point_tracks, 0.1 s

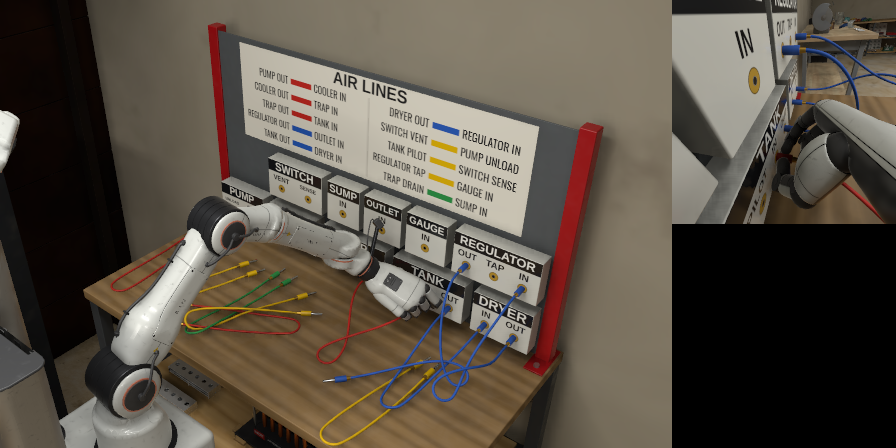R 229 204 1921, 42 43 80, 73 36 -58, 0, tips 24 53 154, 27 82 156, 9 64 89, -14 61 80, -31 59 73. Base. Camera 1251, 0 -85 -53
0: (406.5, 283.9, 1.825)
1: (419.0, 298.8, 1.927)
2: (425.1, 302.1, 1.915)
3: (0.024, 0.053, 0.154)
4: (0.027, 0.082, 0.156)
5: (0.009, 0.064, 0.089)
6: (-0.014, 0.061, 0.080)
7: (-0.031, 0.059, 0.073)
base: (0.000, 0.000, 0.000)

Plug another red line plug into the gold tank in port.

0: (406.8, 284.0, 1.825)
1: (419.2, 298.9, 1.927)
2: (425.3, 302.2, 1.915)
3: (0.024, 0.052, 0.154)
4: (0.027, 0.083, 0.156)
6: (-0.014, 0.061, 0.079)
